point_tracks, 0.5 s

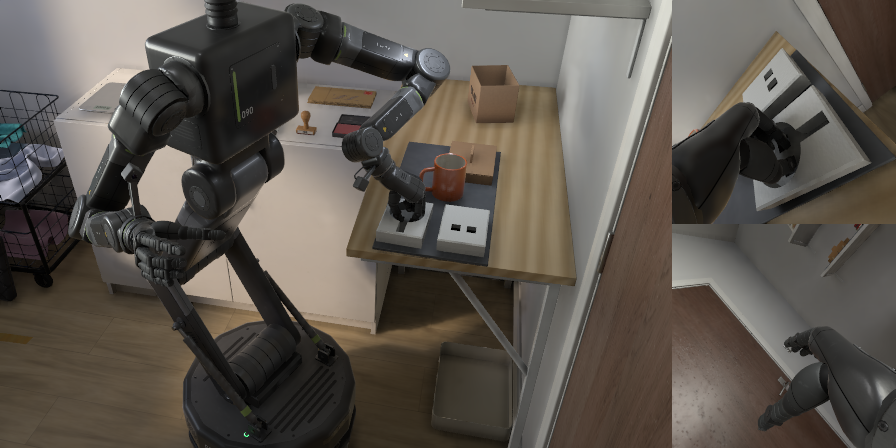R -204 30 959, 95 7 -30, -30 22 -93, 96, tips 15 -12 123, 21 106 124, 4 106 125, -13 107 122, -28 104 102. L 169 -11 1525, 7 72 69, -96 -13 23, 4, tips 14 -32 125, 16 -57 125, 6 -44 74, -10 -40 66, -21 -39 59. Base. Camera 928, -1 -80 -60
0: (128.5, 236.9, 0.995)
1: (216.2, 234.1, 1.013)
2: (177.0, 253.7, 0.906)
3: (0.015, -0.012, 0.123)
4: (0.021, 0.106, 0.124)
5: (0.004, 0.106, 0.125)
6: (-0.013, 0.107, 0.122)
7: (-0.028, 0.104, 0.102)
10: (406.7, 179.5, 1.442)
11: (401.4, 217.7, 1.528)
12: (411.4, 219.0, 1.523)
13: (0.014, -0.032, 0.125)
14: (0.016, -0.057, 0.125)
15: (0.006, -0.044, 0.074)
16: (-0.010, -0.040, 0.066)
17: (-0.021, -0.039, 0.059)
base: (0.000, 0.000, 0.000)

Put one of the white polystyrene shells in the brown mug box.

0: (129.1, 236.9, 0.995)
1: (216.8, 234.2, 1.013)
2: (177.7, 253.8, 0.906)
10: (408.1, 169.0, 1.426)
11: (403.6, 208.4, 1.511)
12: (412.1, 209.4, 1.507)
13: (0.016, -0.046, 0.120)
14: (0.018, -0.046, 0.122)
15: (0.006, -0.044, 0.068)
16: (-0.010, -0.040, 0.060)
17: (-0.021, -0.040, 0.055)
